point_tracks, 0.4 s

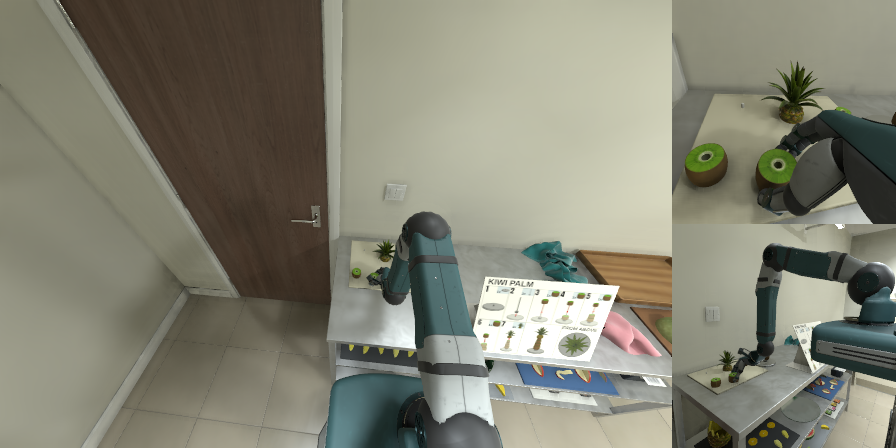R 176 246 1015, -42 37 83, 61 -56 56, 44, tips 15 16 124, 24 75 125, 7 75 125. Base. Camera 918, 0 -71 -70
0: (390.3, 272.4, 0.915)
1: (370.1, 282.3, 0.997)
2: (377.4, 272.6, 1.033)
3: (0.015, 0.016, 0.124)
4: (0.024, 0.075, 0.125)
5: (0.007, 0.075, 0.125)
base: (0.000, 0.000, 0.000)

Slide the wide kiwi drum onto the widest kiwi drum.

0: (390.4, 272.3, 0.915)
1: (371.2, 281.0, 1.002)
2: (376.5, 273.8, 1.028)
3: (0.015, 0.028, 0.122)
4: (0.024, 0.068, 0.124)
5: (0.007, 0.067, 0.123)
